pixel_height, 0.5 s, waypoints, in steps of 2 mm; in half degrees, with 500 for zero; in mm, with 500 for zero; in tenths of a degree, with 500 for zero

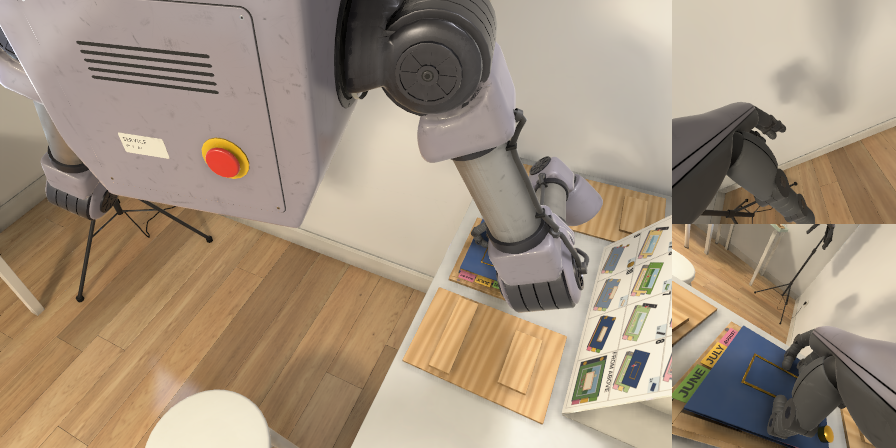R 306 852 711, 0 100 2, -81 -1 59, 21, tips 15 22 108, 23 71 109, 5 45 63, -12 42 56, -28 39 51. L -374 726 1042, 0 100 0, -29 0 -96, 96, tips 15 12 123, 26 -105 124, 5 -106 125, -16 -106 122, -40 -102 103. Base. Camera 1619, -4 73 69, 100 5 0

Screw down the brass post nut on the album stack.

R496250383500500500485t501513496i499489496m500500500r500499500l500500500 L200124446i500500500m500500500 B500500500
